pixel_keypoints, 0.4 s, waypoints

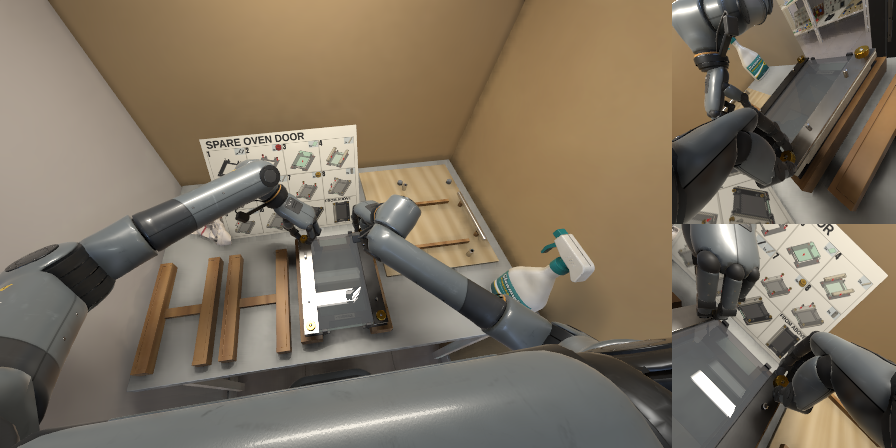R 73 20 728, -1 58 82, -34 -77 54, 13, tips 16 32 123, 25 62 124, 6 61 124, -14 43 56. L -93 36 716, 0 57 82, -97 -21 15, 12, tips 16 -33 123, 25 -63 125, 6 -61 124, -13 -42 57. Base. Camera 658, 0 -57 -82

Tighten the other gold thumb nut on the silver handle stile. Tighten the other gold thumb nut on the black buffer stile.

R528469500524513505525504496t503518494i499492497m500492497r500500500 L461478501464514503469521498t502481494i499511497m500508497r500501500 B500500500
